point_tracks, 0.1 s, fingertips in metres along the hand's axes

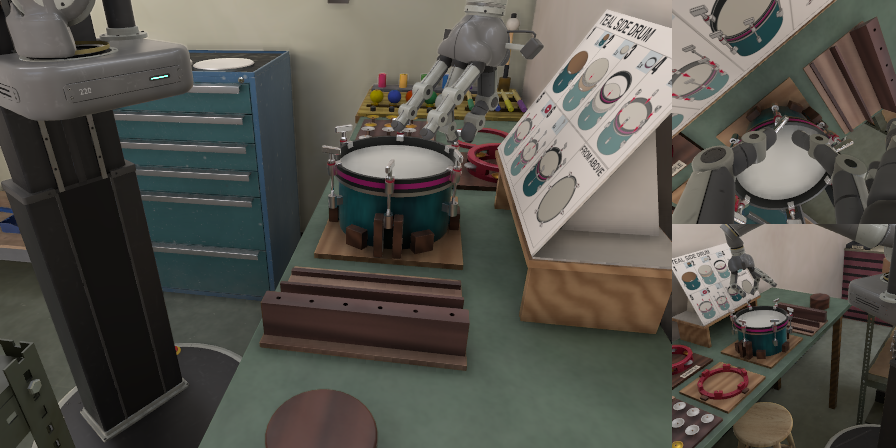R 209 -157 820, -10 92 38, -77 17 -62, 19, tips 0 -22 176, 30 123 158, 0 20 178, -30 121 160. Base. Camera 468, -2 -88 -47
0: (475.2, 52.7, 0.774)
1: (467.3, 127.8, 0.832)
2: (453.1, 129.1, 0.808)
3 thumb: (0.000, -0.022, 0.176)
4 index: (0.030, 0.123, 0.158)
5 middle: (0.000, 0.020, 0.178)
6 ring: (-0.030, 0.121, 0.160)
base: (0.000, 0.000, 0.000)

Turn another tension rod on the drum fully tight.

0: (470.8, 49.7, 0.777)
1: (463.0, 124.8, 0.835)
2: (457.1, 127.6, 0.802)
3 thumb: (0.000, -0.023, 0.176)
4 index: (0.030, 0.125, 0.157)
5 middle: (0.000, 0.021, 0.178)
6 ring: (-0.030, 0.124, 0.158)
